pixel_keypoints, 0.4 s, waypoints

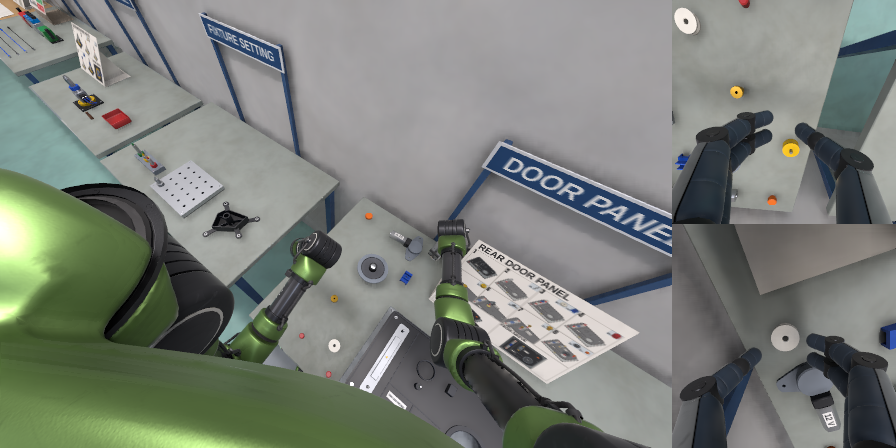R 415 104 964, 0 53 85, -78 52 -33, 49, tips 0 -33 145, 12 33 147, -12 33 147. L -90 145 803, 0 53 85, -80 -51 32, 24, tips 0 21 145, 12 -20 147, -12 -20 146. Base. Camera 930, 0 -53 -85

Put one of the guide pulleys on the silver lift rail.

R611521523606533522593549519t500500500i500500500m500500500 L468540500466557502478570498t500500500i500500500m500500500 B500500500
